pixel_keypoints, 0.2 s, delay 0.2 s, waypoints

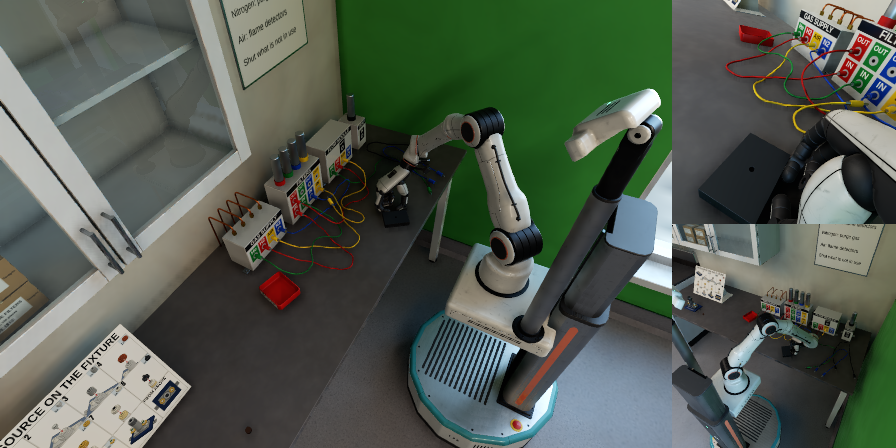R 237 -49 1666, 14 85 50, -98 21 -8, 6, tips 25 47 155, 25 87 156, 9 61 105, -14 57 94, -30 55 84. Base. Camera 2049, -7 -67 -73

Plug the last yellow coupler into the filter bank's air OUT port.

R552445499556482499553483499t500500500i500500500m500500500r500501499l500501500 B500500500
